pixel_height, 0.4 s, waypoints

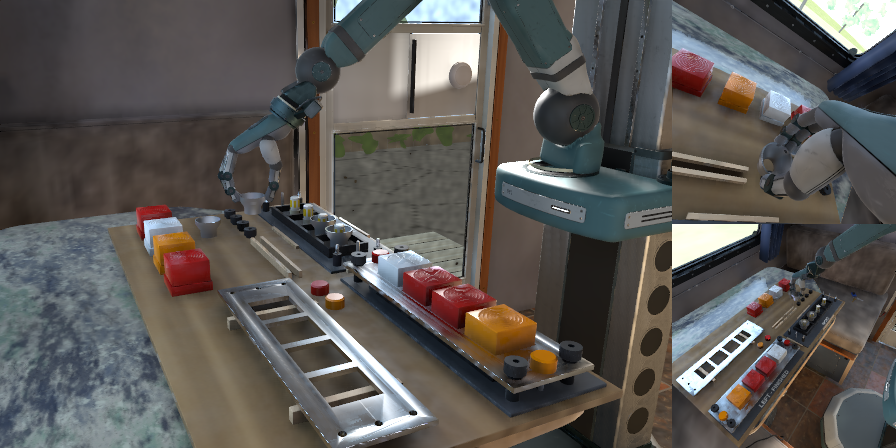R -142 267 1026, 0 99 -11, -100 0 -5, 40, tips 15 19 124, 24 74 125, 6 74 125. Base. Camera 681, 0 30 95, 100 0 0

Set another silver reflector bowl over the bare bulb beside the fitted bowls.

R297185414500509500486t500505499i500498500m500498500 B500500500
